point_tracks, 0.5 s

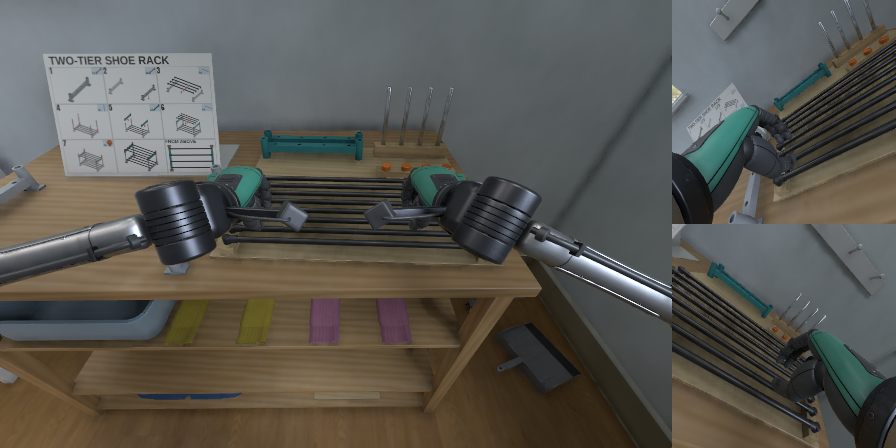R 131 -18 479, 0 41 91, 0 -91 41, 23, tips 15 28 124, 24 66 125, 6 66 125, -10 40 66, -21 39 60. L -130 -19 479, 0 40 91, -1 91 -40, 24, tips 15 -27 124, 24 -66 126, 6 -66 125, -10 -40 66, -22 -39 59. Base. Head 0 27. Camera 402, 0 -75 -66
0: (434.3, 171.6, 0.370)
1: (413.1, 223.6, 0.470)
2: (410.4, 201.2, 0.488)
3: (0.015, 0.028, 0.124)
4: (0.024, 0.066, 0.125)
5: (0.006, 0.066, 0.125)
6: (-0.010, 0.040, 0.066)
7: (-0.021, 0.039, 0.060)
10: (236.5, 171.8, 0.369)
11: (257.6, 223.6, 0.470)
12: (260.5, 200.7, 0.488)
13: (0.015, -0.027, 0.124)
14: (0.024, -0.066, 0.126)
15: (0.006, -0.066, 0.125)
16: (-0.010, -0.040, 0.066)
17: (-0.022, -0.039, 0.059)
base: (0.000, 0.000, 0.000)
head: (0.002, 0.471)

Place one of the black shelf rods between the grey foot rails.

0: (433.0, 171.4, 0.370)
1: (412.3, 223.6, 0.470)
2: (409.5, 201.0, 0.488)
4: (0.024, 0.066, 0.126)
6: (-0.010, 0.041, 0.066)
7: (-0.021, 0.040, 0.060)
10: (235.4, 172.0, 0.369)
11: (256.9, 223.7, 0.470)
12: (259.8, 200.9, 0.488)
16: (-0.010, -0.040, 0.067)
17: (-0.022, -0.040, 0.059)
base: (-0.007, -0.039, 0.000)
